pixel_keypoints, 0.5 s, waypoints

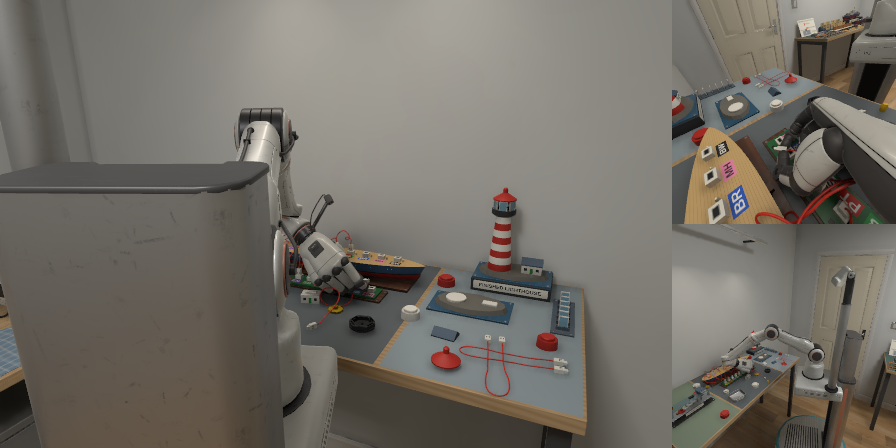R 75 164 1237, 67 66 34, 20 29 -94, 0, tips 24 53 154, 26 78 156, 9 64 90, -14 61 81, -31 59 73. Base. Camera 534, -2 -96 -29

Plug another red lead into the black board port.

R497549500526589503529595497t503522488i504480487m500499502r499499500l500500500 B500500500
